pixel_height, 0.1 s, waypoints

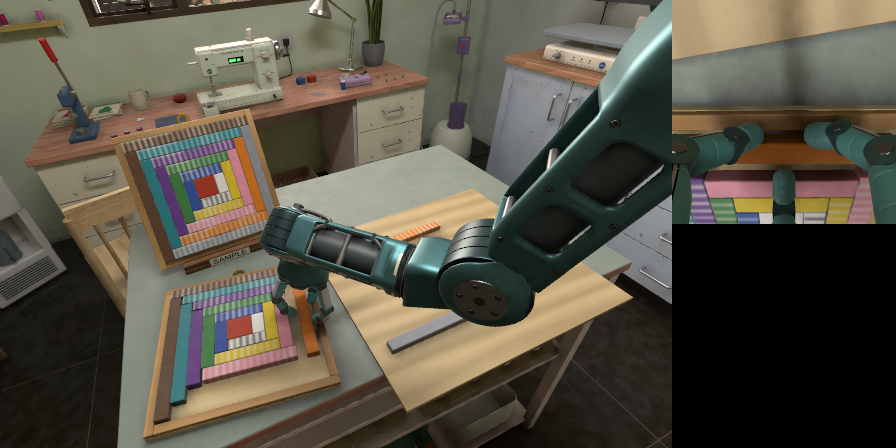R -92 547 461, -10 100 -2, -27 -5 -96, 37, tips 0 -27 152, 23 13 152, -24 14 152. Base. Camera 583, -4 60 80, 100 7 0

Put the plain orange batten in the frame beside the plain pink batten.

R298308039496500515501t500499500i501501501m500500500 B500500500
